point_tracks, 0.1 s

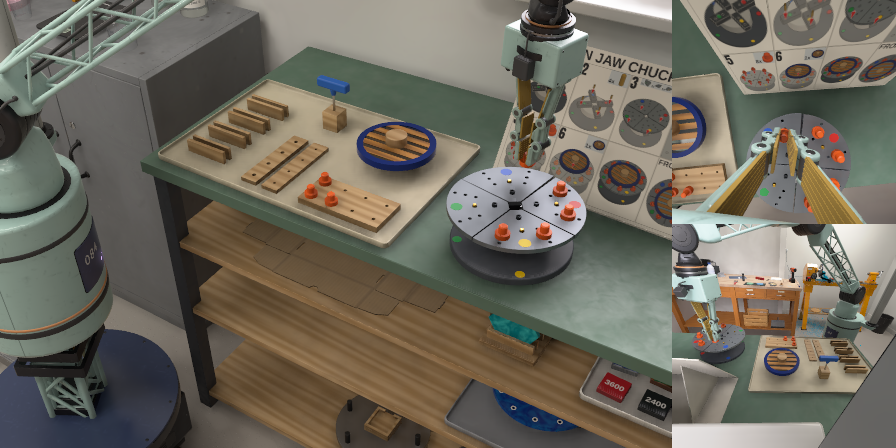R 359 -139 1553, 2 78 62, 65 46 -60, 14. Base. Camera 1025, -4 -78 -62
0: (536.3, 91.3, 1.478)
1: (520.5, 144.5, 1.563)
2: (535.0, 151.9, 1.542)
base: (0.000, 0.000, 0.000)

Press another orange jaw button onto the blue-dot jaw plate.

0: (537.0, 99.8, 1.488)
1: (525.5, 153.8, 1.568)
2: (534.0, 158.1, 1.556)
